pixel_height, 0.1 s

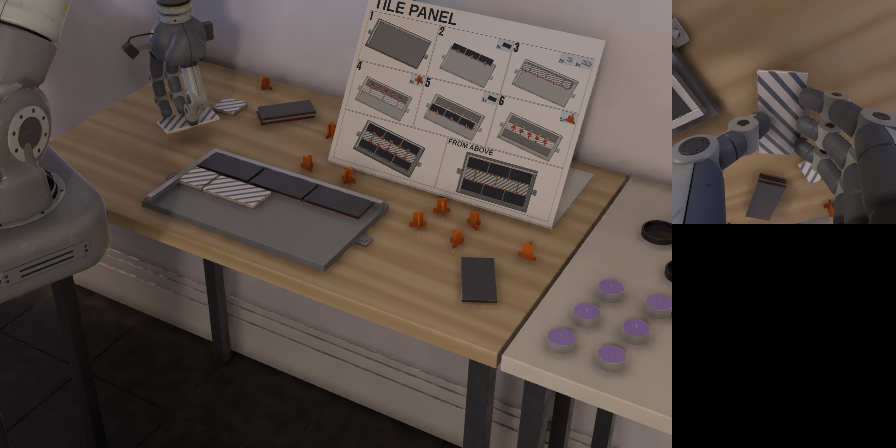R -290 844 1642, 0 100 1, -50 0 87, 25, tips 0 -26 176, 30 23 178, 0 23 178, -30 23 178. Base. Camera 906, -1 56 83, 100 2 0

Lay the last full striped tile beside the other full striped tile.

R197100096499519501485t500510497i500495498m500496499r500495498 B500500500
